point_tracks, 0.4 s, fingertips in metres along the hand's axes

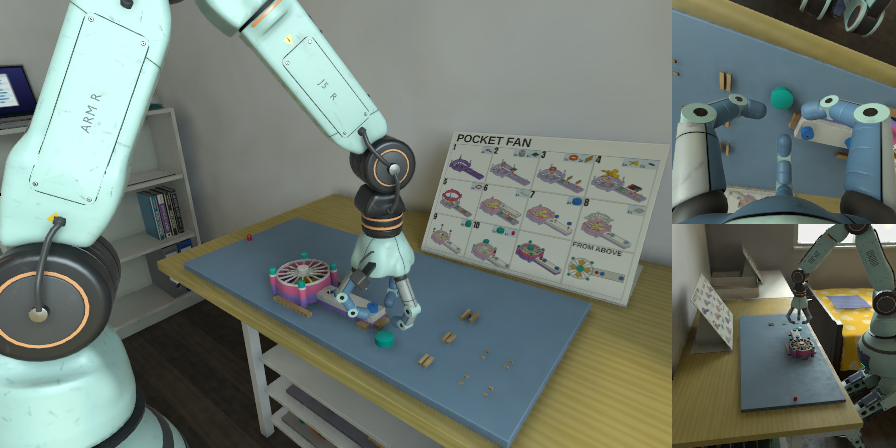R 76 147 652, 6 93 38, -57 -28 77, 42, tips 0 -30 133, 25 15 132, -25 15 132. Base. Camera 441, -6 -93 -37
0: (381.5, 247.5, 0.607)
1: (395.8, 324.6, 0.628)
2: (370.1, 306.8, 0.676)
3 thumb: (0.000, -0.030, 0.133)
4 index: (0.025, 0.015, 0.132)
5 middle: (-0.025, 0.015, 0.132)
base: (0.000, 0.000, 0.000)

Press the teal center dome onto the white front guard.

0: (383.8, 259.0, 0.611)
1: (397.8, 335.6, 0.631)
2: (373.8, 316.9, 0.680)
3 thumb: (0.000, -0.029, 0.133)
